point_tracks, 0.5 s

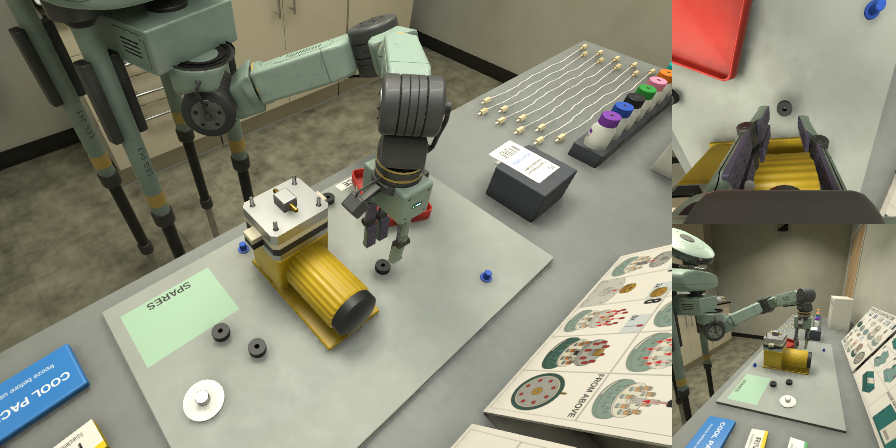R 80 30 638, -2 67 74, 58 61 -54, 36. Base. Camera 574, 2 -67 -74
0: (394.7, 186.2, 0.550)
1: (373.7, 231.0, 0.654)
2: (396.7, 253.4, 0.623)
base: (0.000, 0.000, 0.000)

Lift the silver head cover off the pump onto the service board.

0: (358.9, 112.3, 0.468)
1: (356.5, 174.8, 0.575)
2: (349.9, 201.8, 0.538)
